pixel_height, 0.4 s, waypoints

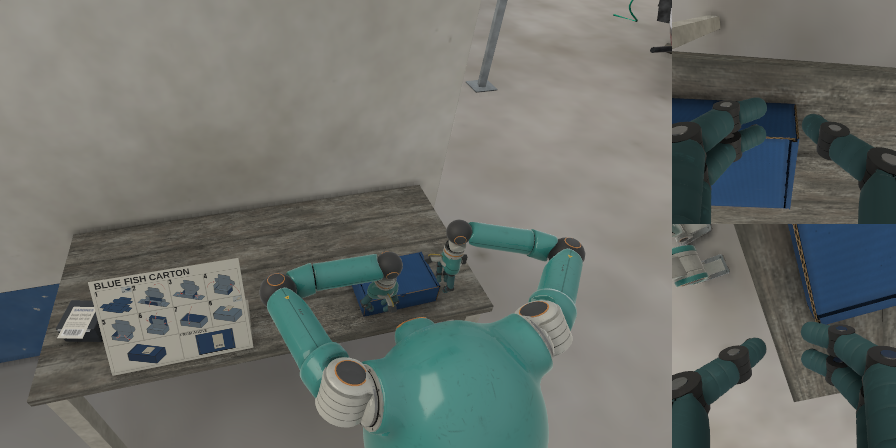R 367 1095 880, 0 100 0, -2 0 100, 26, tips 0 -22 145, 12 21 146, -12 21 146. L 147 1098 791, -3 99 15, -97 1 -25, 26, tips 0 22 145, 12 -21 147, -12 -21 146. Base. Camera 1236, 1 69 73, 100 -2 0

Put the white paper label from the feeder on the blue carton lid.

R443283141500500500501t500499500i500500500m500500500 L377305138500500500501t500500500i500499500m500500500 B497546496
